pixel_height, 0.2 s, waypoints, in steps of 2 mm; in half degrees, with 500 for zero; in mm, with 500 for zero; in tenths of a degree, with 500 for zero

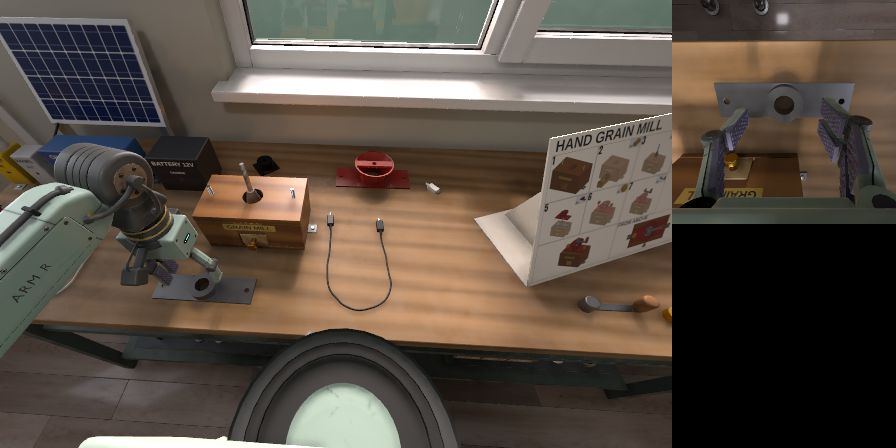R -272 470 246, 0 100 0, -100 0 7, 80. Base. Camera 1340, 0 79 61, 100 0 0

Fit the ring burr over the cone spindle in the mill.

R192274432500500500500 B500500500
